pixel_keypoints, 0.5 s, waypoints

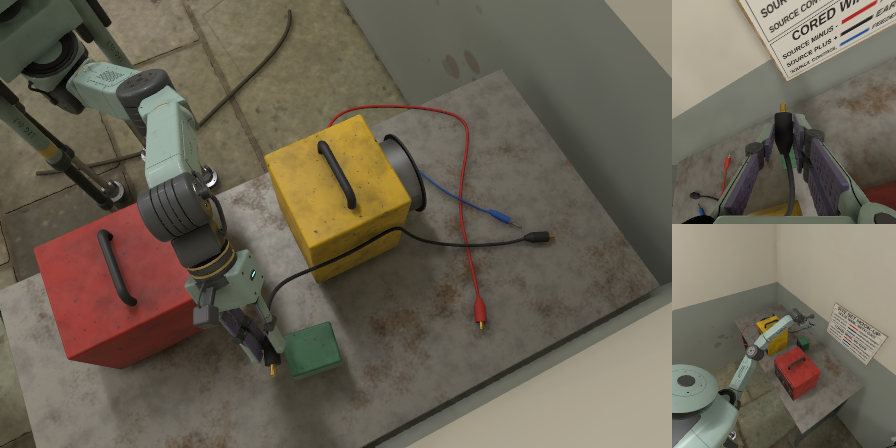R -102 173 742, 38 79 48, -91 25 32, 23. Base. Camera 1082, -1 -35 -94

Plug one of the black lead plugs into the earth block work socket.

R391585501436673506425676496 B495487500
